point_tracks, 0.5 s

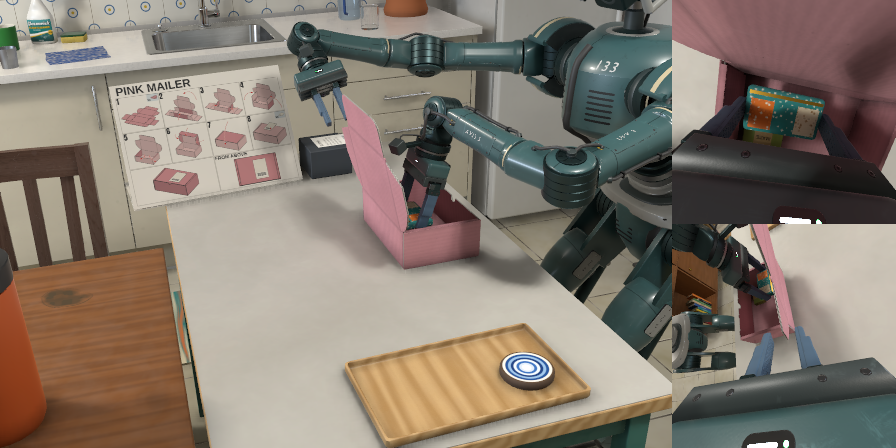R 1 -235 1627, 37 89 -28, -93 35 -13, 31. L 153 -25 1497, -25 90 35, -28 -41 87, 99. Base. Camera 1515, -4 -90 -43
0: (315.8, 70.5, 1.661)
1: (346.4, 112.1, 1.630)
2: (324.8, 119.7, 1.624)
10: (428.5, 155.0, 1.456)
11: (400.3, 199.4, 1.549)
12: (422.1, 222.9, 1.445)
base: (0.000, 0.000, 0.000)

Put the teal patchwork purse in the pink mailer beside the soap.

0: (315.8, 70.4, 1.660)
1: (346.5, 112.0, 1.630)
2: (324.9, 119.6, 1.623)
10: (428.4, 183.7, 1.481)
11: (399.7, 224.4, 1.580)
12: (423.0, 251.8, 1.467)
